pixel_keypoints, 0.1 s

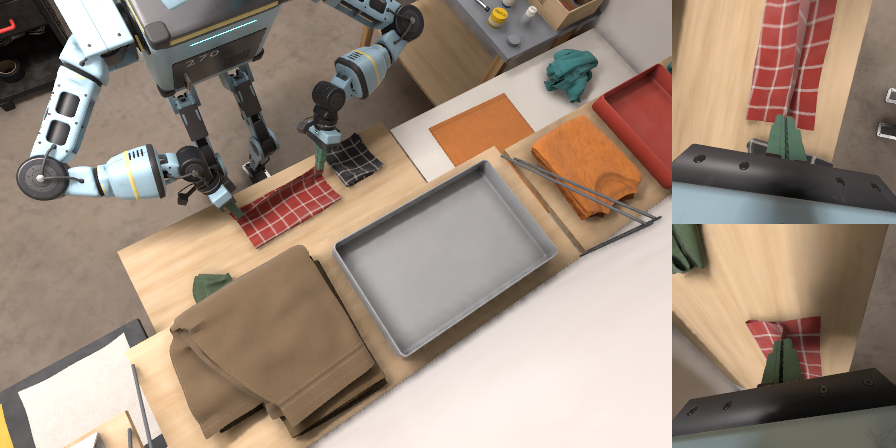R -276 -32 1240, 38 56 74, -52 -54 67, 2. L -49 -175 1315, -14 82 55, -52 -53 67, 2. Base. Camera 1988, 10 -35 -93

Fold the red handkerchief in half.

R375440525400482523399479519 L483355522478410518479412522
